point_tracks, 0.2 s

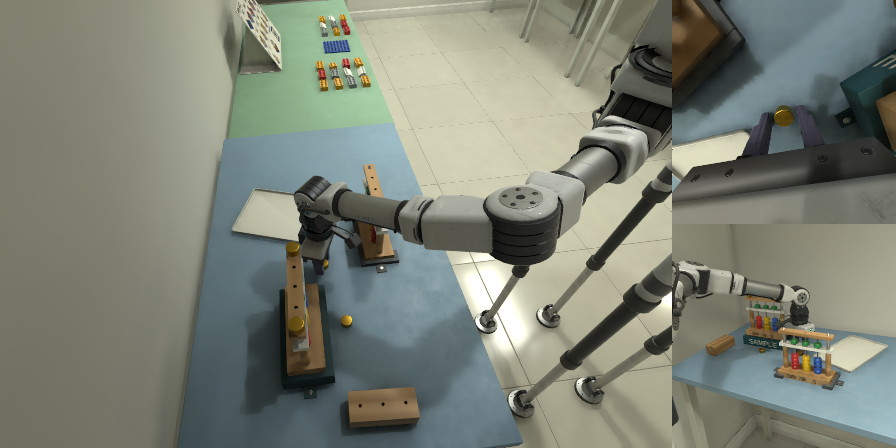R -33 94 868, 4 66 75, -26 73 -63, 35. Base. Camera 1521, -4 -67 -75
0: (317.9, 230.0, 0.778)
1: (324.7, 252.8, 0.886)
2: (318.0, 271.2, 0.851)
base: (0.000, 0.000, 0.000)

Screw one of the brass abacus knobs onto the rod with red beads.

0: (317.9, 230.3, 0.779)
1: (323.5, 256.3, 0.880)
2: (319.3, 268.0, 0.858)
